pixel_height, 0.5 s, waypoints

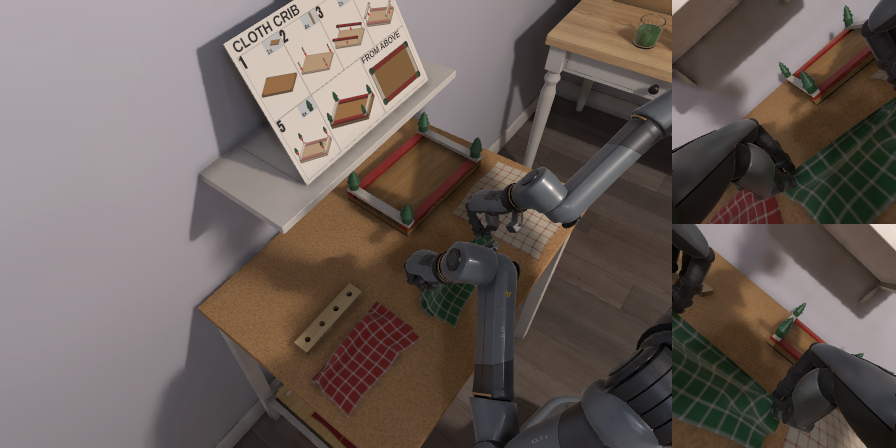R 257 972 755, 0 100 0, -76 0 66, 0, tips 17 30 123, 23 47 124, 6 45 124, -14 43 56. L 116 972 610, 2 100 -1, 71 -2 -71, 0, tips 16 -36 124, 24 -52 125, 6 -51 125, -14 -43 56. Base. Camera 1058, -7 77 63, 100 9 0

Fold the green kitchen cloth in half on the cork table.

R467228062500500500501t501514496i500494498m500496498r500500500 L416281062500500500500t502482494i499510496m500508496r500500500 B500500500
